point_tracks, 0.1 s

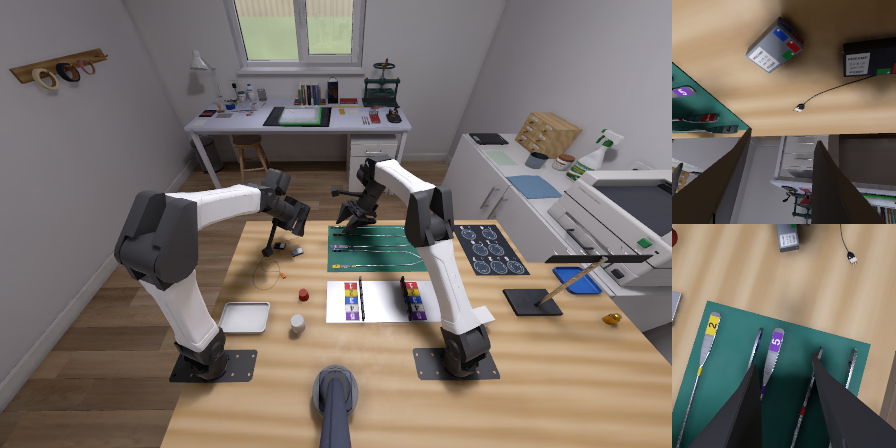R 19 6 773, -45 76 47, -45 -64 62, 44. L -141 27 779, 35 24 90, -83 -36 42, 52. Camera 1517, 0 -70 -72
0: (357.9, 196.3, 0.717)
1: (345.0, 230.9, 0.753)
2: (336.4, 218.9, 0.793)
10: (273.8, 222.3, 0.671)
11: (286.8, 226.9, 0.794)
12: (302.5, 234.7, 0.764)

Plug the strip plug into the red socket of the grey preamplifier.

0: (357.9, 196.4, 0.717)
1: (345.0, 231.0, 0.753)
2: (336.4, 218.9, 0.793)
10: (271.0, 220.2, 0.680)
11: (286.9, 223.6, 0.803)
12: (300.9, 232.7, 0.769)
